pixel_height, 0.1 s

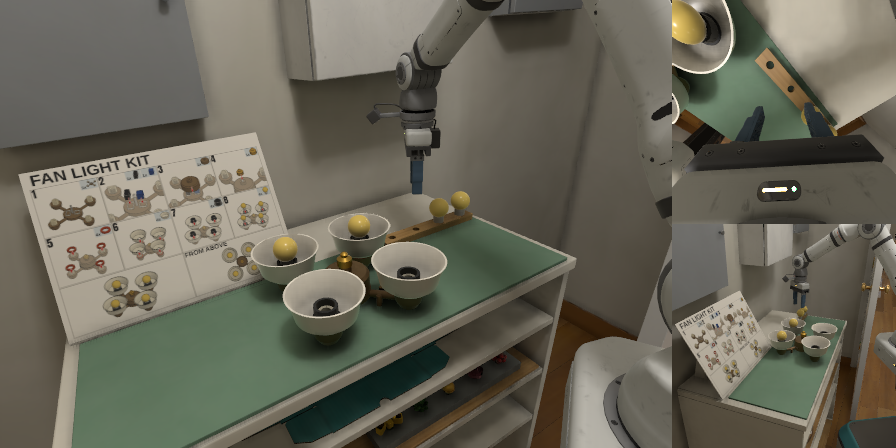R 151 287 780, 0 100 0, 12 0 99, 58. Base. Camera 429, -3 43 90, 100 7 0

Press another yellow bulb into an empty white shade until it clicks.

R432183125500500500500 B500500500
